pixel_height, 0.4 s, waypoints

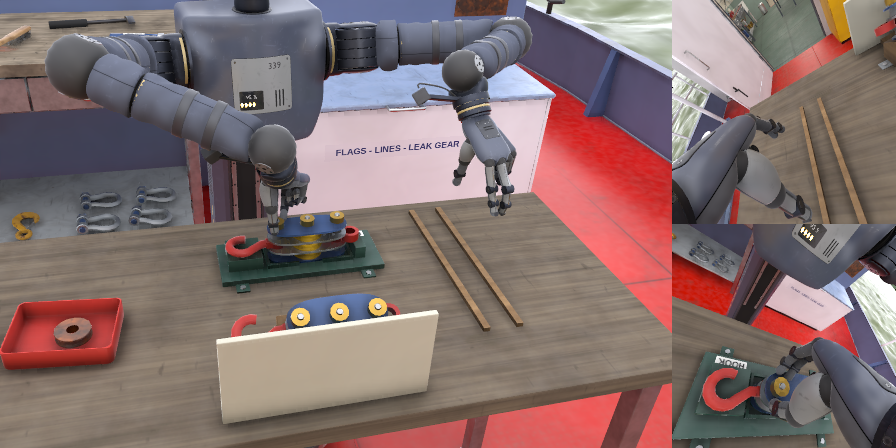R -82 641 1010, -1 100 1, 11 0 99, 33, tips 13 23 125, 24 71 126, 6 70 125, -10 41 58, -22 41 52. L 279 591 1042, 1 100 -2, -48 2 88, 96, tips 16 12 123, 24 -106 124, 7 -106 126, -10 -40 66, -21 -39 60. Base. Camera 734, 2 54 84, 100 -4 0

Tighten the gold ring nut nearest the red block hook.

R276219092500500500499t501500500i500500500m500500500r500499507l501498506 L477193143t500500500i500500500m500500500r500500500l500500500 B500500500
